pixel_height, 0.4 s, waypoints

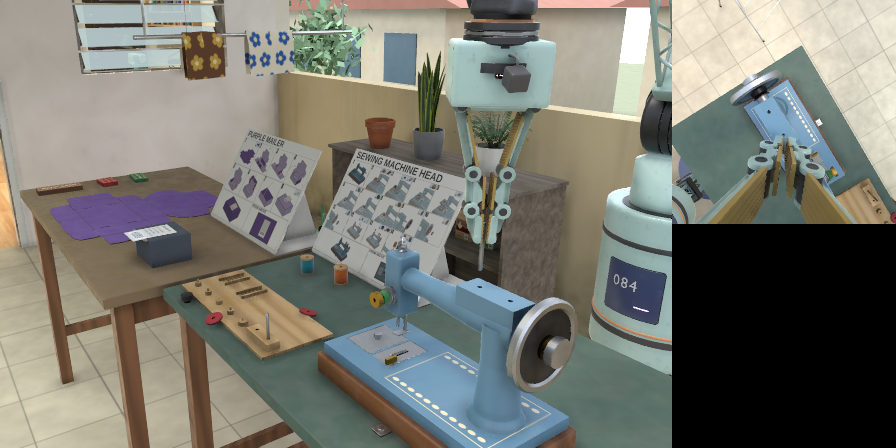R 199 272 796, -1 100 1, -100 -1 9, 4. Base. Camera 610, 0 32 95, 100 1 0

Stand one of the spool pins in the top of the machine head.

R482237318499501499496 B500500500
